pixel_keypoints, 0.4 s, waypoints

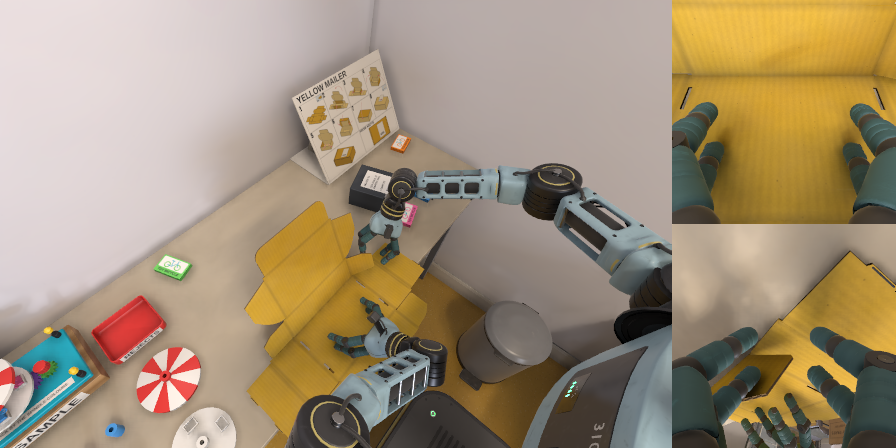R 106 82 904, -26 80 54, 97 24 10, 40, tips 19 -28 131, 19 28 131, -19 28 131, -19 -29 131. L 40 244 799, -63 -10 77, 66 -59 46, 103, tips 19 60 131, 19 -60 131, -19 -61 131, -19 60 131. Base. Camera 1595, 3 -60 -80

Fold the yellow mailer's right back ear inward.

R553502478524552468545551497t500500500i500500500m500500500r500500500 L551675509530620510497678507t500500500i500500500m500506502r500498501 B500500500
